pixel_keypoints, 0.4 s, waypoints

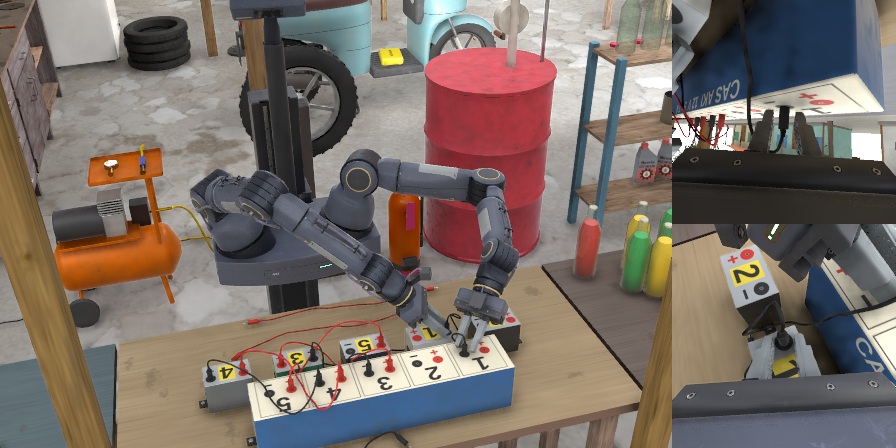R 255 247 1815, 74 60 30, -9 53 -84, 24. L 294 271 1699, -40 87 -28, 85 23 -47, 24. Base. Camera 1282, -5 -85 -53

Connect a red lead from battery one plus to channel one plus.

R543558477568607483571620481 L639543488635623505617616509 B500500500
